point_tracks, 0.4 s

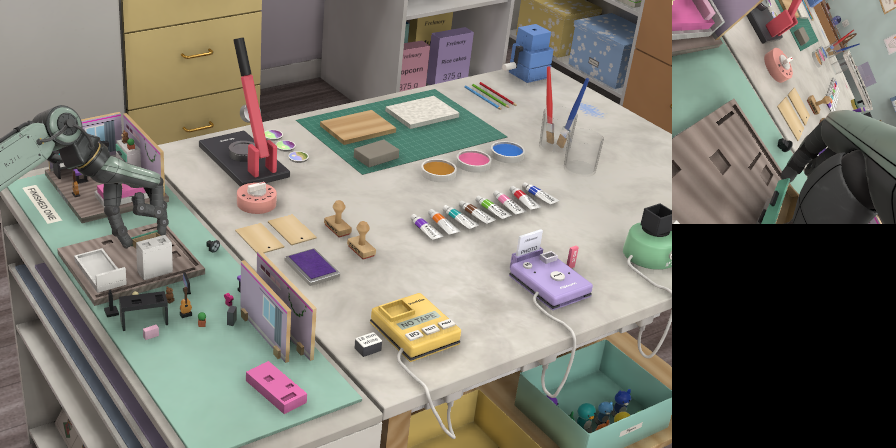R -360 17 2038, 18 96 23, 80 -28 53, 33, tips 19 21 148, 19 91 150, 8 54 75, -13 51 67. Camera 1951, 5 -85 -53
0: (128.4, 169.9, 2.010)
1: (129.9, 236.0, 2.024)
2: (155.2, 228.1, 2.052)
3: (0.019, 0.021, 0.148)
4: (0.019, 0.091, 0.150)
5: (0.008, 0.054, 0.075)
6: (-0.013, 0.051, 0.067)

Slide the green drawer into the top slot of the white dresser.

0: (128.6, 170.3, 2.009)
1: (133.7, 235.3, 2.026)
2: (151.8, 229.6, 2.046)
3: (0.018, 0.029, 0.147)
4: (0.021, 0.083, 0.149)
5: (0.008, 0.053, 0.076)
